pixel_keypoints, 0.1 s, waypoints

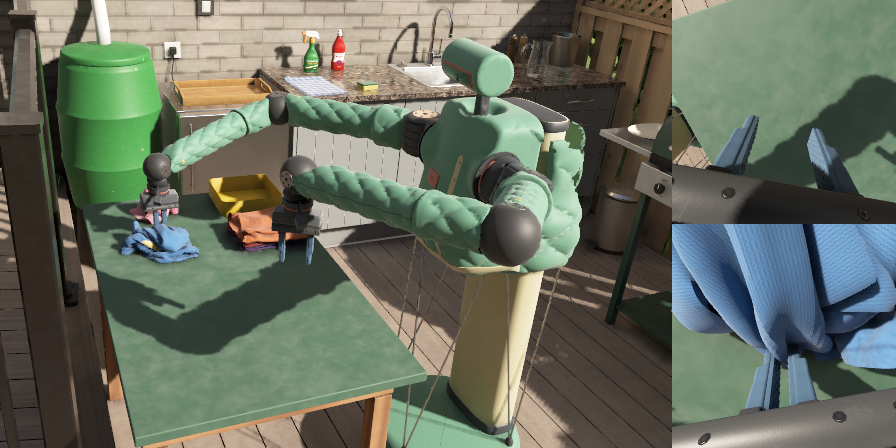R -561 13 2228, -6 90 43, -91 13 -40, 10. L -96 78 1642, -7 90 43, -99 -10 5, 51. Base. Camera 1856, 7 -90 -44

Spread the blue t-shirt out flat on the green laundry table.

R323453499328505499321505500 L461479499 B500500500
